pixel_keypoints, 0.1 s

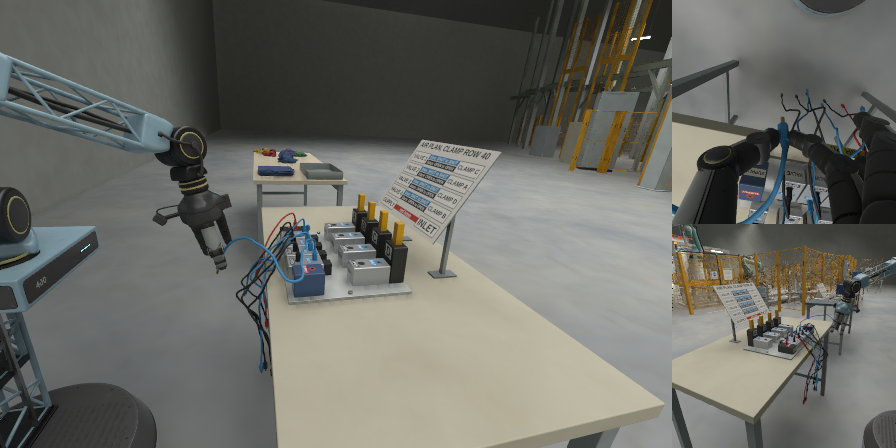R -289 86 769, 17 91 37, -40 -28 87, 6, tips 0 -16 175, 30 95 176, 0 13 177, -30 108 170. Base. Camera 1309, 5 -94 -32

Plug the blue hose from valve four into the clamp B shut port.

R368484499384552504384548495t500530483i500500500m500454469r500500500 B500500500
